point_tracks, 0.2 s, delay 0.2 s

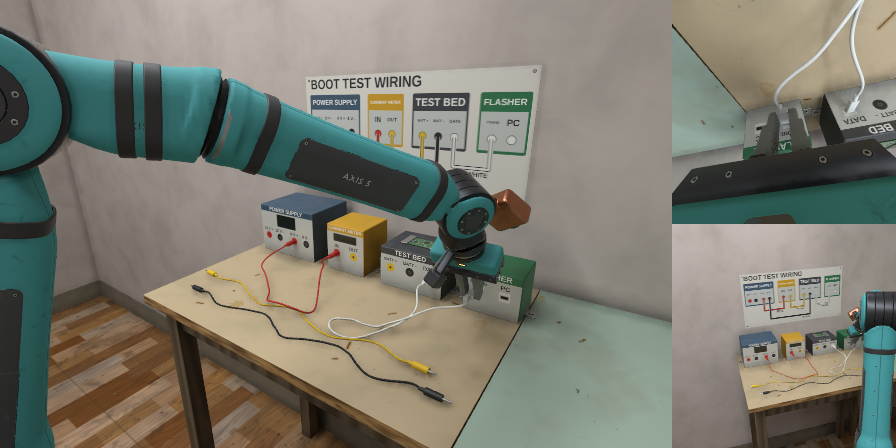R 253 124 749, 31 69 65, -80 -18 57, 15. Camera 439, -3 -95 -33
0: (464.2, 247.6, 0.670)
1: (479.9, 291.9, 0.739)
2: (461.2, 286.8, 0.759)

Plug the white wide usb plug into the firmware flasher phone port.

0: (465.1, 251.8, 0.682)
1: (477.5, 293.8, 0.754)
2: (466.7, 290.9, 0.766)
